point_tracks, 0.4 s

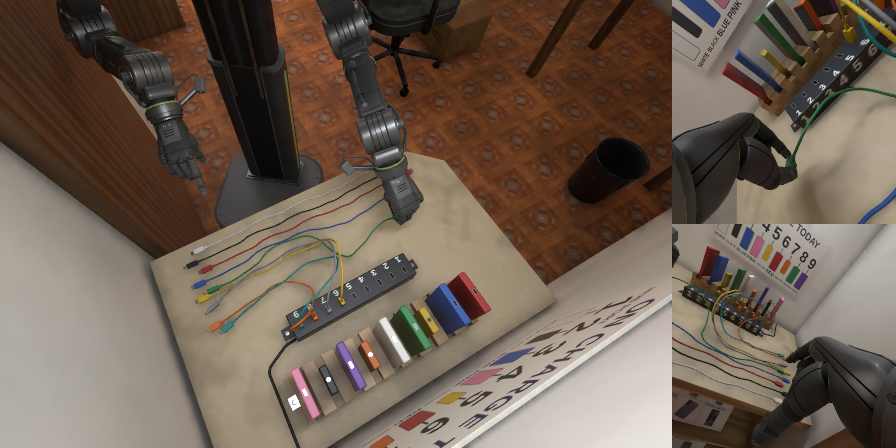R -270 -100 727, 20 60 77, 25 73 -63, 60, tips 13 -11 103, 13 88 104, 5 36 63, -9 33 56, -18 33 50. L 131 -17 775, 10 38 92, -48 -79 38, 4, tips 10 -27 105, 13 -51 106, 5 -37 56, -8 -35 50, -18 -34 45. Base. Camera 759, 1 -43 -90
0: (168.4, 125.4, 0.634)
1: (201.2, 161.1, 0.753)
2: (201.7, 186.7, 0.702)
3: (0.013, -0.011, 0.103)
4: (0.013, 0.088, 0.104)
5: (0.005, 0.036, 0.063)
6: (-0.009, 0.033, 0.056)
7: (-0.018, 0.033, 0.050)
10: (399.6, 189.0, 0.665)
11: (392.7, 210.6, 0.780)
12: (398.9, 219.4, 0.771)
13: (0.010, -0.027, 0.105)
14: (0.013, -0.051, 0.106)
15: (0.005, -0.037, 0.056)
16: (-0.008, -0.035, 0.050)
17: (-0.018, -0.034, 0.045)
base: (0.000, 0.000, 0.000)

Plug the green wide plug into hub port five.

0: (168.4, 125.5, 0.635)
1: (201.2, 161.1, 0.753)
2: (201.7, 186.8, 0.702)
3: (0.013, -0.010, 0.103)
4: (0.013, 0.089, 0.104)
5: (0.006, 0.037, 0.063)
6: (-0.009, 0.034, 0.056)
10: (403.2, 208.2, 0.637)
11: (379.9, 236.9, 0.741)
12: (385.3, 244.7, 0.733)
13: (0.012, -0.040, 0.101)
14: (0.015, -0.040, 0.103)
15: (0.005, -0.038, 0.054)
16: (-0.008, -0.036, 0.048)
17: (-0.018, -0.035, 0.044)
